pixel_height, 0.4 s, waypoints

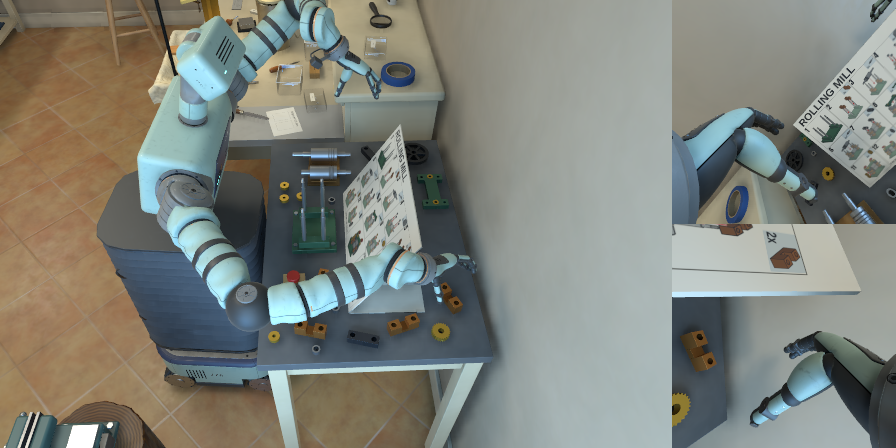R 262 930 638, 48 86 -15, 71 -29 64, 81, tips 13 -10 103, 18 89 104, 3 90 105. L 53 755 1098, 0 100 0, -100 0 5, 81, tips 13 10 103, 18 -89 104, 3 -90 105. Base. Camera 1113, 0 75 66, 100 0 0

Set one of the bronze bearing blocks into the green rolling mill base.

R427296147547520551500t500500500i500500500m500500500 L356093358500500500500
